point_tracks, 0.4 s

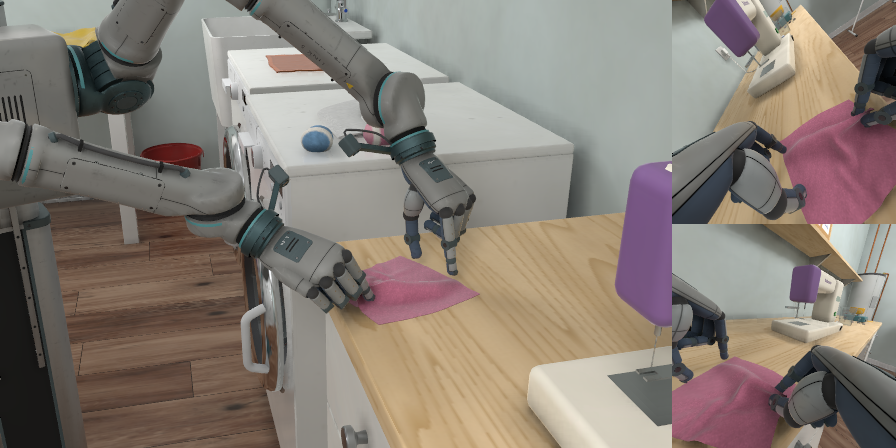R 30 93 958, 57 65 51, 62 7 -78, 0, tips 21 42 122, 22 56 122, 6 28 81, -8 26 73, -17 29 64. L 134 42 1034, 0 91 41, -63 -32 71, 22, tips 21 -22 123, 21 -90 123, 5 -28 81, -8 -26 73, -17 -29 64. Camera 1269, -1 -92 -38
0: (303.3, 235.6, 0.897)
1: (353.7, 294.6, 0.966)
2: (363.7, 296.9, 0.950)
3: (0.021, 0.042, 0.122)
4: (0.022, 0.056, 0.122)
5: (0.006, 0.028, 0.081)
6: (-0.008, 0.026, 0.073)
7: (-0.017, 0.029, 0.064)
10: (436.6, 171.4, 0.985)
11: (421.2, 248.0, 1.049)
12: (443.0, 258.4, 1.019)
13: (0.021, -0.022, 0.123)
14: (0.021, -0.090, 0.123)
15: (0.005, -0.028, 0.081)
16: (-0.008, -0.026, 0.073)
17: (-0.017, -0.029, 0.064)

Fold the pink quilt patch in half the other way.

0: (303.6, 235.8, 0.897)
1: (353.9, 294.8, 0.966)
2: (363.9, 297.0, 0.950)
3: (0.021, 0.044, 0.121)
4: (0.021, 0.053, 0.121)
5: (0.005, 0.028, 0.081)
6: (-0.009, 0.026, 0.072)
7: (-0.017, 0.030, 0.065)
10: (437.6, 185.0, 0.991)
11: (422.3, 260.3, 1.055)
12: (443.9, 270.9, 1.026)
13: (0.021, -0.023, 0.123)
16: (-0.009, -0.026, 0.072)
17: (-0.017, -0.029, 0.065)
